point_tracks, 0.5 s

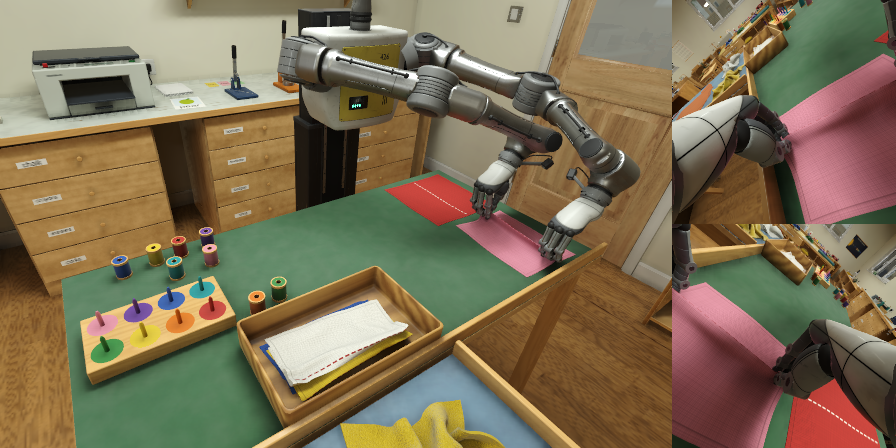R 433 -31 1107, -4 84 55, -84 27 -47, 0, tips 17 39 133, 25 51 135, 7 51 135, -11 51 131. L 543 69 965, -4 83 55, 84 -27 47, 0, tips 20 -55 129, 24 -70 134, 6 -65 135, -11 -64 131. Base. Camera 1360, 4 -84 -55
0: (496.2, 174.5, 1.041)
1: (487.2, 211.3, 1.112)
2: (482.7, 213.1, 1.102)
3: (0.017, 0.039, 0.133)
4: (0.025, 0.051, 0.135)
5: (0.007, 0.051, 0.135)
6: (-0.011, 0.051, 0.131)
10: (568.5, 209.7, 0.899)
11: (553.1, 249.2, 0.970)
12: (548.5, 251.6, 0.961)
13: (0.020, -0.055, 0.129)
14: (0.024, -0.070, 0.134)
15: (0.006, -0.065, 0.135)
16: (-0.011, -0.064, 0.131)
base: (0.000, 0.000, 0.000)

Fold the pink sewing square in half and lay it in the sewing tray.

0: (497.8, 169.0, 1.032)
1: (488.5, 206.4, 1.103)
2: (484.0, 208.2, 1.093)
3: (0.022, 0.077, 0.114)
4: (0.018, 0.030, 0.123)
5: (0.005, 0.038, 0.128)
10: (571.6, 203.5, 0.891)
11: (555.8, 243.8, 0.962)
12: (551.2, 246.2, 0.953)
13: (0.022, -0.079, 0.115)
14: (0.022, -0.050, 0.127)
15: (0.006, -0.054, 0.130)
